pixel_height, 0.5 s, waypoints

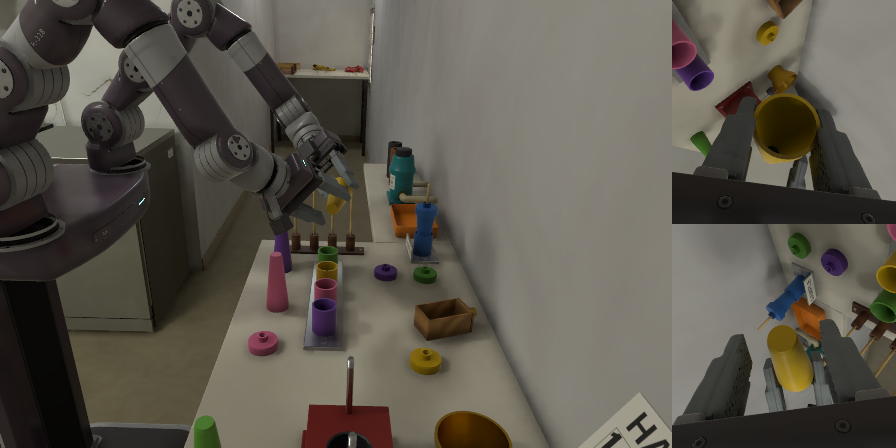R -4 294 779, 67 52 53, -66 75 11, 55. L 17 300 868, 46 52 -72, 66 -74 -11, 43. Base. Camera 519, 1 39 92, 100 -2 0

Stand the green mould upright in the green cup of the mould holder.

R291232219461490497503 L336197207536532462496 B500500500
